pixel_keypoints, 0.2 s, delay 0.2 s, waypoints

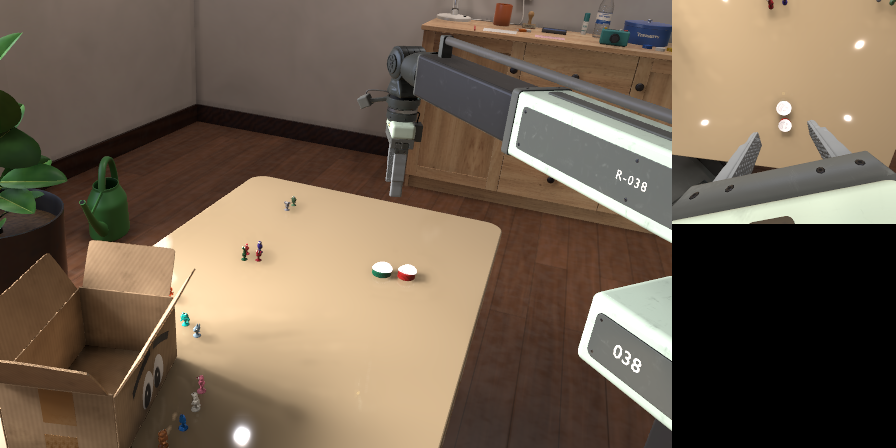R 125 -88 1336, -7 90 42, -2 -43 90, 76. Camera 710, 7 -90 -43

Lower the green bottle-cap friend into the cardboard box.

R561379510
